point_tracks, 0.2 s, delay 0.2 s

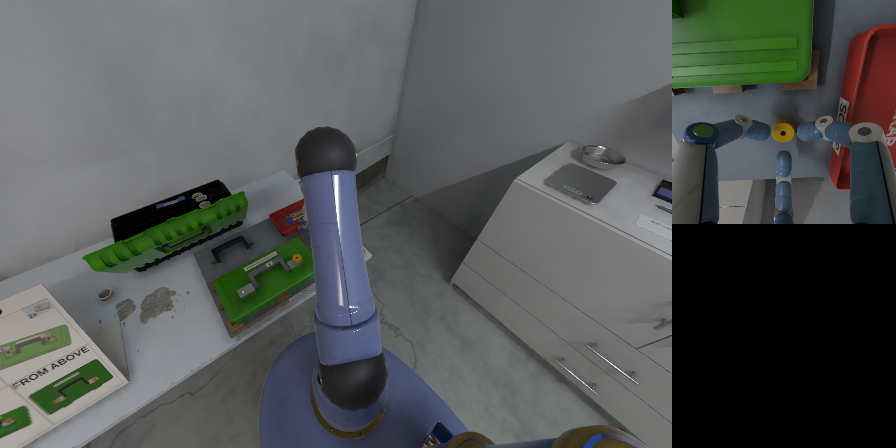R -69 32 899, -1 68 73, -7 -73 68, 33, tips 0 -25 132, 21 12 132, -21 12 132. Base. Camera 724, 0 -68 -73
0: (313.9, 207.6, 0.811)
1: (315.6, 237.9, 0.881)
2: (315.4, 226.6, 0.917)
3: (0.000, -0.025, 0.132)
4: (0.021, 0.012, 0.132)
5: (-0.021, 0.012, 0.132)
base: (0.000, 0.000, 0.000)

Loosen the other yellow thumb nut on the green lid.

0: (311.5, 197.3, 0.767)
1: (307.7, 228.7, 0.842)
2: (319.1, 220.1, 0.869)
